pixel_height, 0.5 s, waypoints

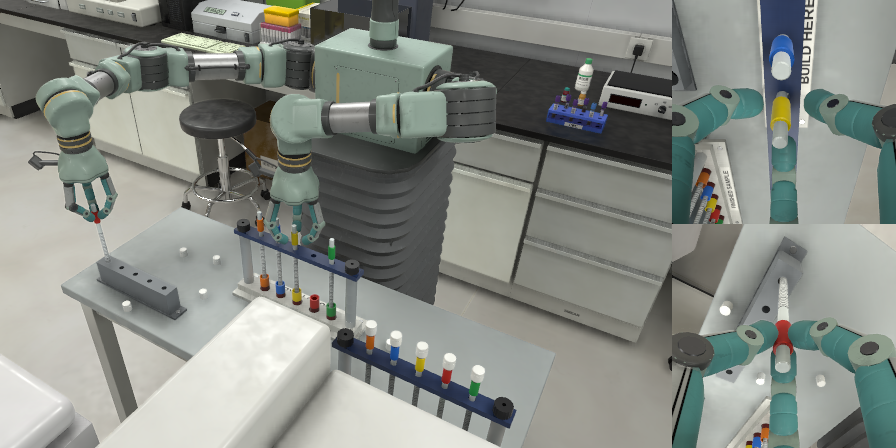R -490 644 965, 0 100 0, 51 0 86, 8, tips 0 -13 146, 11 6 146, -9 5 146. L -71 629 875, -2 100 0, 2 0 100, 31, tips 0 23 146, 21 -12 146, -20 -12 146. Base. Camera 831, 1 57 82, 100 -1 0

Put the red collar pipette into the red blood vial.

R090193231500500500492t500507496i490494494m510495494 L299206270500499500501t500500500i500500500m500500500
